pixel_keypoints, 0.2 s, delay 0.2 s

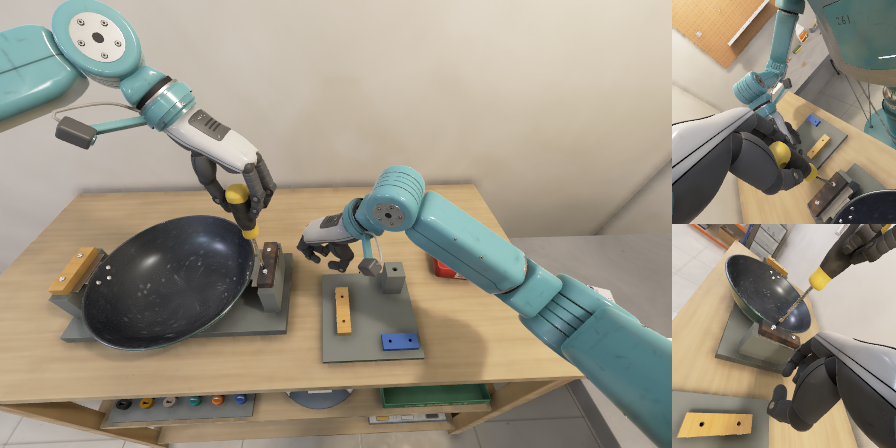R -21 79 526, 0 70 72, -90 -31 31, 6, tips 17 32 106, 18 63 108, 6 43 75. L -138 -27 405, 0 70 72, -99 -8 8, 23, tips 16 -26 124, 24 -64 126, 6 -63 125. Base. Head -3 46. Camera 573, 0 -70 -72

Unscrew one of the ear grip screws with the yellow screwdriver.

R486494501493562502483557499t500499500i500500500m500500500 L385368512400479507418480512t502479494i498513496m500509497 B500500500
